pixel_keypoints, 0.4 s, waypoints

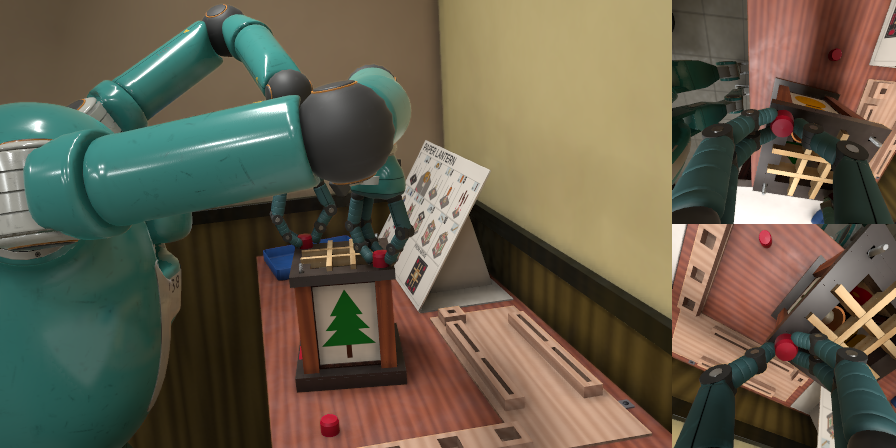R 68 43 927, 8 96 27, -69 -14 71, 14, tips 0 -16 145, 12 15 146, -12 15 146. L -51 20 1047, 9 96 28, 98 -14 15, 14, tips 0 17 145, 12 -15 146, -12 -15 146. Base. Camera 506, -9 -96 -27

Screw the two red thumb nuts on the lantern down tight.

R538422501542544504544537498t500526486i500481492m500481492 L460411498472517489463515507t500473485i500520491m500521491 B500500500
